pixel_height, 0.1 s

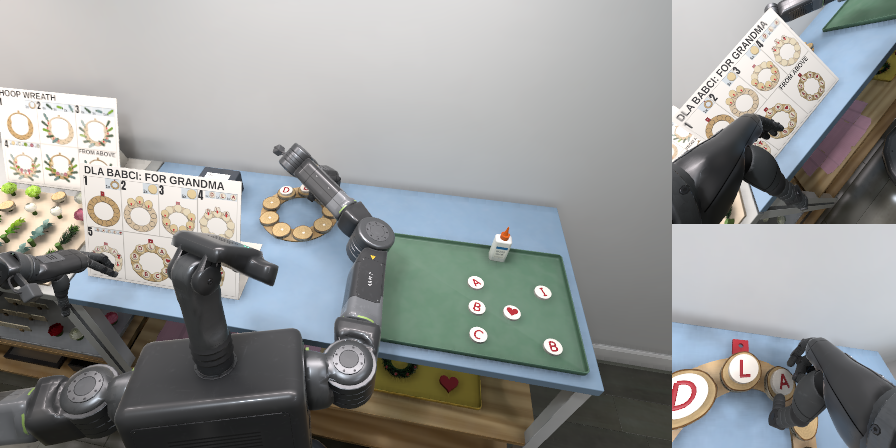R -48 858 981, 0 100 0, 71 0 71, 29, tips 16 17 107, 16 77 107, 6 44 74, -10 40 66, -22 39 59. L -538 735 531, 3 100 3, -52 4 -86, 96, tips 15 12 123, 21 -106 124, 4 -106 125, -13 -107 122, -28 -104 102. Base. Camera 880, -1 71 70, 100 1 0

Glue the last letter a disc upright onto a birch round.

R326189044500482500501t500499500i500501500m500500500r500500499l500500500 L088290146500500500500
